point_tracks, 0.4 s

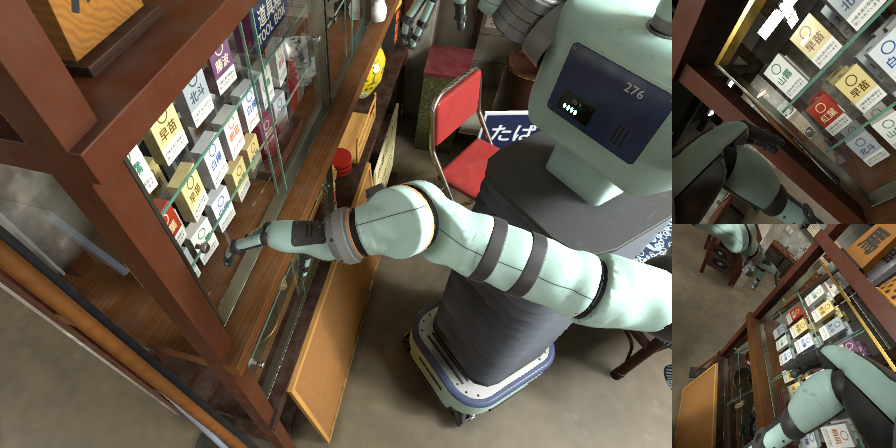R 163 -309 675, 4 61 79, -88 40 -27, 81, tips 13 -10 103, 18 89 104, 3 90 105. L -89 52 550, -46 54 71, 89 27 37, 81, tips 13 10 103, 18 -89 104, 3 -90 105. Camera 1747, -4 -61 -79
0: (448.6, -51.3, 0.580)
1: (460.2, 23.9, 0.689)
2: (409.8, 41.3, 0.662)
3: (0.013, -0.010, 0.103)
4: (0.018, 0.089, 0.104)
5: (0.003, 0.090, 0.105)
10: (305.0, 212.1, 0.465)
11: (302.7, 271.2, 0.569)
12: (230.3, 253.2, 0.531)
13: (0.013, 0.010, 0.103)
14: (0.018, -0.089, 0.104)
15: (0.003, -0.090, 0.105)

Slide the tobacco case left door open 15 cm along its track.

0: (448.3, -51.4, 0.581)
1: (460.0, 23.8, 0.689)
2: (409.6, 41.2, 0.662)
10: (291.4, 221.1, 0.479)
11: (287.5, 277.2, 0.582)
12: (217.2, 256.3, 0.543)
15: (0.003, -0.089, 0.105)
